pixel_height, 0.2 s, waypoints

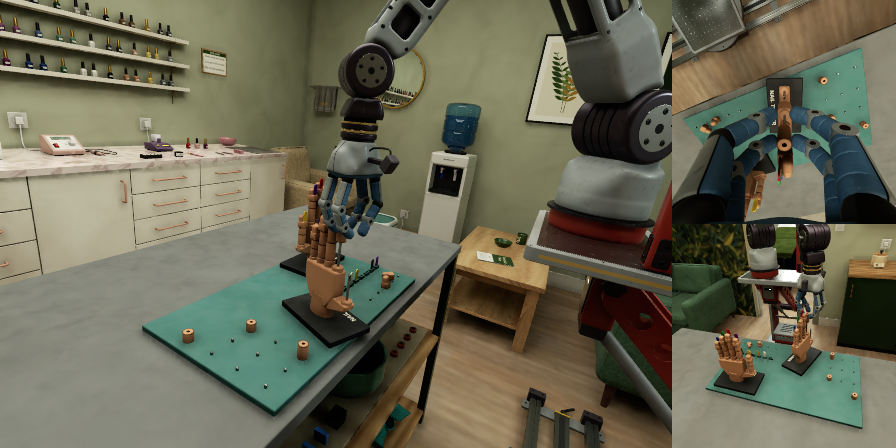R 41 188 599, 1 100 0, -79 1 -62, 13, tips 18 -14 147, 18 14 146, -18 15 147, -18 -15 147. Camera 412, 3 30 95, 100 -9 0

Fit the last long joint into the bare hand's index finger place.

R347241194500500500501t500499500i500500500m500494497r500505498
